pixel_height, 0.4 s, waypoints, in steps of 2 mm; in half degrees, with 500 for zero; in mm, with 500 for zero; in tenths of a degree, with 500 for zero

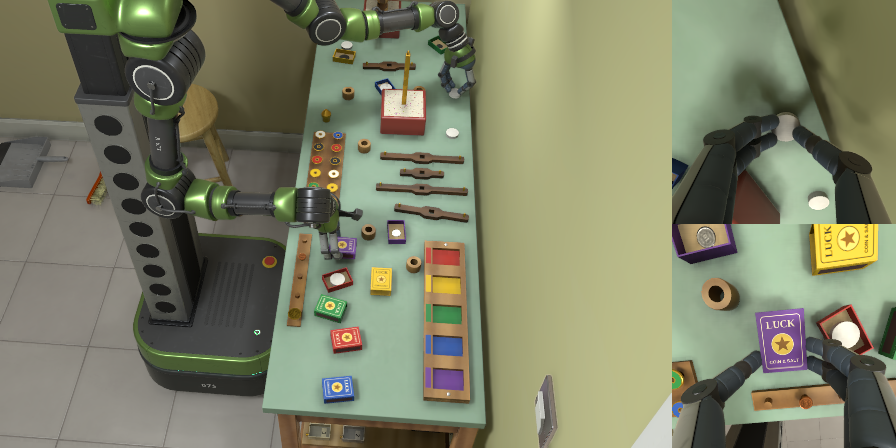R -4 1452 1126, 18 98 -2, -10 0 -100, 43, tips 0 -31 145, 12 30 146, -12 30 146. L 345 1463 1712, 0 100 0, 82 0 -57, 15, tips 0 18 145, 12 -14 147, -12 -14 147. Base. Camera 2259, 0 77 63, 100 0 0

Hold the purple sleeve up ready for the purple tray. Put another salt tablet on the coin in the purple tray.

R334235418500500500485t500509498i500491498m500493499 L445095435499535509485t500490496i500507497m500508497 B500500500
